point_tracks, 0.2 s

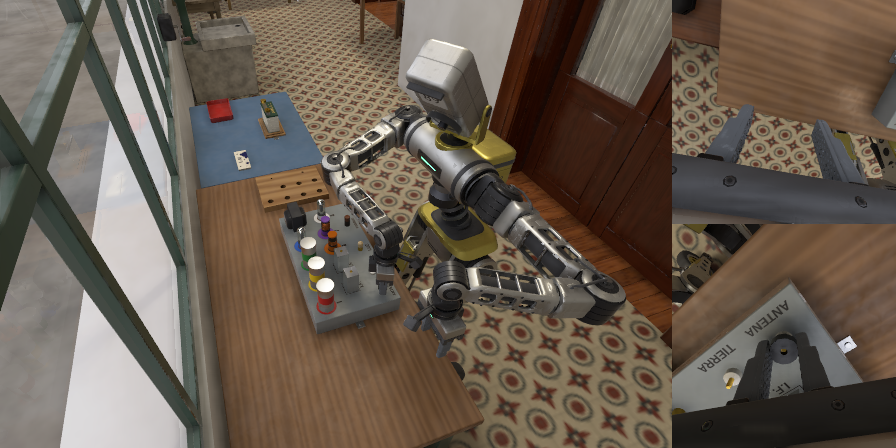R 138 182 1169, 2 73 68, -10 68 -73, 25. L 221 260 904, 1 73 68, -33 -64 69, 60. Base. Camera 1020, -2 -73 -69
0: (384.7, 257.7, 1.088)
1: (382.1, 279.1, 1.186)
2: (381.8, 291.4, 1.153)
10: (441.7, 306.9, 0.822)
11: (424.2, 323.4, 0.932)
12: (441.8, 353.3, 0.876)
base: (0.000, 0.000, 0.000)

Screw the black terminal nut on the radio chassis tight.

0: (384.1, 257.6, 1.088)
1: (384.9, 280.3, 1.182)
2: (378.4, 289.6, 1.158)
10: (441.5, 306.8, 0.822)
11: (424.1, 323.4, 0.931)
12: (441.6, 353.2, 0.876)
